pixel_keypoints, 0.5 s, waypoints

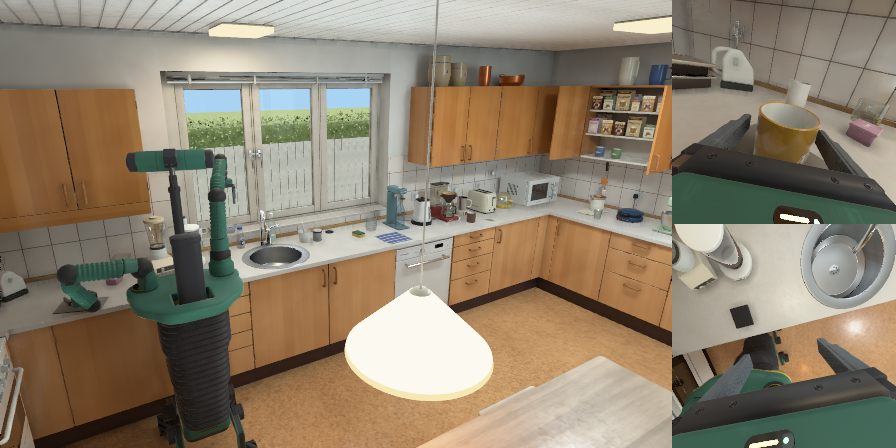R -673 -126 2591, 1 95 30, 88 -15 44, 110. L -1441 401 2402, -72 -7 69, 69 -23 69, 110. Base. Camera 1161, -1 -95 -30

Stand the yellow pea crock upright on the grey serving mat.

R386438500 L249607497255596497229607497 B500500500
